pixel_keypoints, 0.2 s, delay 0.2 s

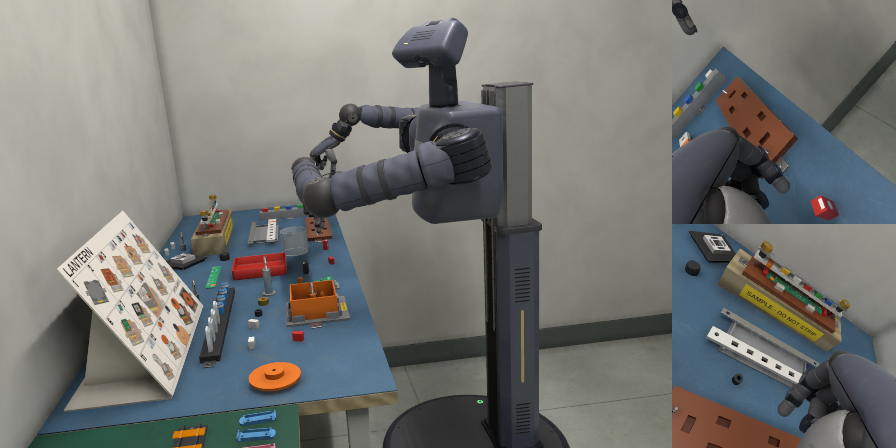R -42 -158 1992, 9 96 26, -99 6 11, 20, tips 15 23 124, 15 72 125, 6 44 74, -10 40 66, -21 39 59. L -48 7 1821, 5 96 26, -16 27 -95, 19, tips 15 -23 124, 15 -71 125, 6 -43 74, -10 -41 66, -21 -39 59. Base. Camera 555, -9 -96 -26

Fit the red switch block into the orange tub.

R483375500491427500482429500t500500500i500499500m500500500r500500500l500500500 L485464509486522512489517507t501496500i501504500m500500500r500500501l500500501 B500500500
